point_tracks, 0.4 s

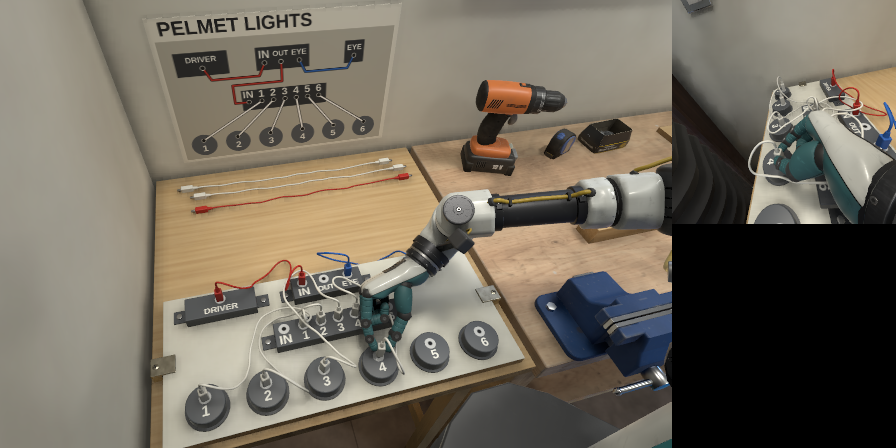R 71 187 656, -9 100 -3, -100 -9 -3, 0, tips 15 36 124, 16 57 125, 7 45 63, -10 43 57, -22 42 51. Base. Camera 677, 4 -67 -74
0: (386.4, 265.6, 0.660)
1: (386.4, 342.7, 0.656)
2: (373.7, 341.7, 0.655)
3: (0.015, 0.036, 0.124)
4: (0.016, 0.057, 0.125)
5: (0.007, 0.045, 0.063)
6: (-0.010, 0.043, 0.057)
7: (-0.022, 0.042, 0.051)
base: (0.000, 0.000, 0.000)

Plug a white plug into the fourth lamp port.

0: (386.5, 267.3, 0.662)
1: (386.6, 344.1, 0.659)
2: (374.0, 343.1, 0.658)
3: (0.017, 0.059, 0.114)
4: (0.021, 0.034, 0.114)
6: (-0.010, 0.044, 0.056)
7: (-0.021, 0.042, 0.051)
